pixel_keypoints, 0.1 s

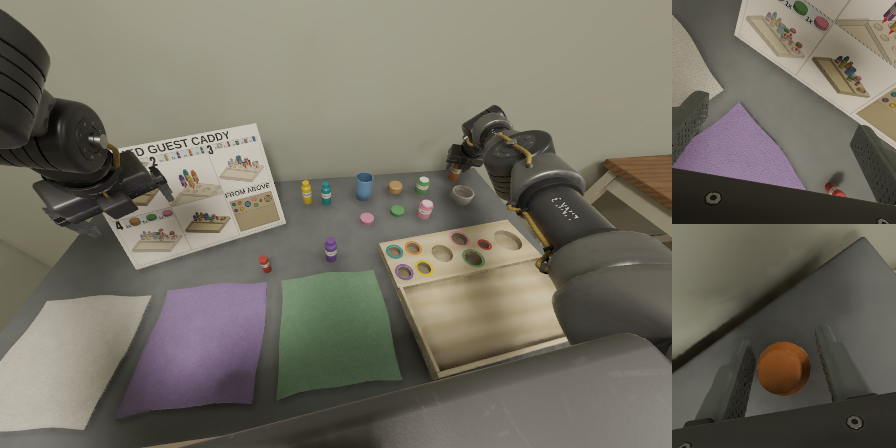R 457 -214 871, 16 18 97, 96 22 -20, 47. L -365 -23 411, -35 32 88, 69 -54 48, 110. Base. Head -11 49. Camera 558, 0 -66 -75

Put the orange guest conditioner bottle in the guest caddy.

R631392500611412499626417502 L259429499 B500500500
